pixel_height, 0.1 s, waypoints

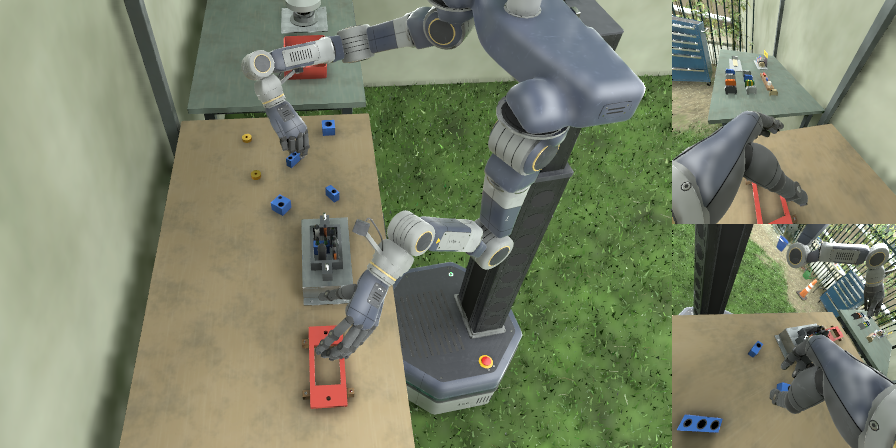R -115 1010 1086, -1 100 -1, 66 0 -75, 21, tips 15 22 125, 15 72 125, 6 43 74, -10 40 66, -22 39 59. L -32 931 523, -75 66 -2, 0 3 100, 96, tips 15 12 123, 21 -106 124, 4 -106 125, -13 -107 122, -28 -104 102. Base. Camera 1154, -1 77 63, 100 1 0

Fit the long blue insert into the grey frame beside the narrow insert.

R292138126501483499499t500502499i500500500m500500500r500500500l500500500 L323322222500500500500 B501500500
